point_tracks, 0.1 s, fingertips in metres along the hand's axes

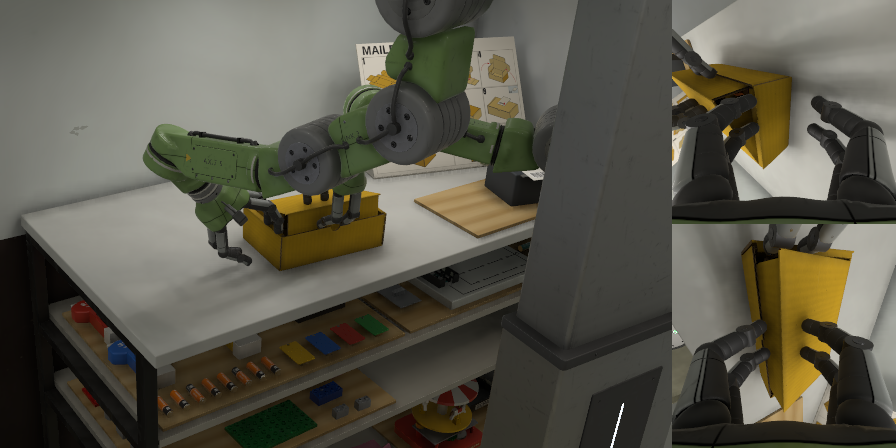R -22 -27 1654, -32 60 73, -46 -77 44, 38, tips 19 -26 146, 18 27 146, -18 27 146, -18 -25 146. L -142 27 1622, 47 56 68, -70 71 -10, 60, tips 19 37 146, 18 -38 147, -18 -39 147, -18 38 146. Base. Camera 826, 8 -89 -45
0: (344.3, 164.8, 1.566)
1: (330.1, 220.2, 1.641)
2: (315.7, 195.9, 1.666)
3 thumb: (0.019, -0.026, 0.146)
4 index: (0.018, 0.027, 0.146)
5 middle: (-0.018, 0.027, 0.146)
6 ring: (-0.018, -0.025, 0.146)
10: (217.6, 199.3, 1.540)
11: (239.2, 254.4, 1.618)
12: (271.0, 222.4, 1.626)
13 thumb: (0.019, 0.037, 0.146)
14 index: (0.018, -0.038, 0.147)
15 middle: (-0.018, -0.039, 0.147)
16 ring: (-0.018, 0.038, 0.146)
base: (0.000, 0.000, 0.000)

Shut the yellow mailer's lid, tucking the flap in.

0: (347.1, 172.4, 1.563)
1: (333.8, 229.0, 1.636)
2: (317.9, 202.5, 1.664)
3 thumb: (0.019, -0.030, 0.147)
4 index: (0.018, 0.030, 0.147)
5 middle: (-0.018, 0.030, 0.147)
6 ring: (-0.018, -0.030, 0.147)
10: (220.0, 203.5, 1.544)
11: (243.5, 256.6, 1.621)
12: (269.5, 231.2, 1.629)
13 thumb: (0.019, 0.038, 0.146)
14 index: (0.018, -0.024, 0.145)
15 middle: (-0.018, -0.024, 0.146)
